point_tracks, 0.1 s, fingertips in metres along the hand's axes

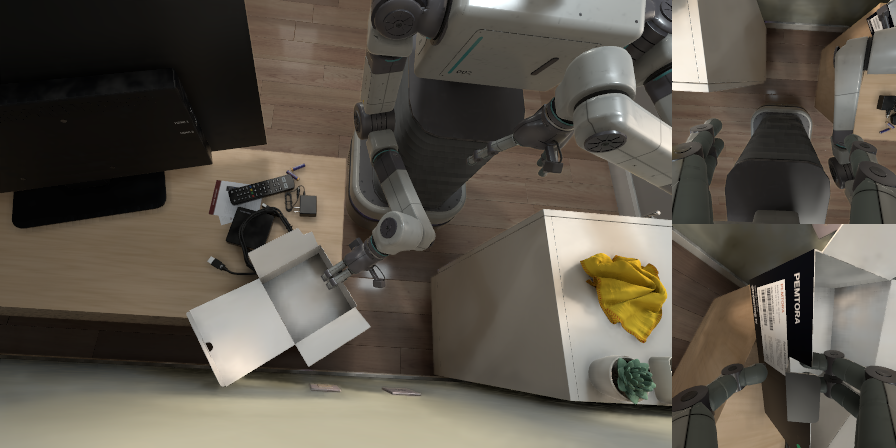R -5 142 935, -61 54 58, -60 16 -78, 30, tips 0 -25 130, 12 22 131, -12 23 131. L 349 -123 737, -9 32 94, -99 -8 -7, 126, tips 0 75 145, 12 -74 147, -12 -74 147. Camera 967, 9 -32 -94
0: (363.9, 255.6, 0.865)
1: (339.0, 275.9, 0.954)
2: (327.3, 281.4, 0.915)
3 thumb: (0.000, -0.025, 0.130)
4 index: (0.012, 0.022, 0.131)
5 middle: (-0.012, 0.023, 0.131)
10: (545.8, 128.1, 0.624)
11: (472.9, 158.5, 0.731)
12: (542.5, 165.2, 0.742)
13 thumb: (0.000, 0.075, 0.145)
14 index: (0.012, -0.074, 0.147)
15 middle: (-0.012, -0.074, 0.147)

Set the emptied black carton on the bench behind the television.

0: (363.2, 255.5, 0.868)
1: (337.1, 276.7, 0.952)
2: (328.4, 280.7, 0.923)
3 thumb: (0.000, -0.017, 0.130)
4 index: (0.012, 0.017, 0.131)
5 middle: (-0.012, 0.018, 0.131)
10: (546.0, 128.1, 0.624)
11: (473.0, 158.5, 0.732)
12: (542.6, 165.2, 0.742)
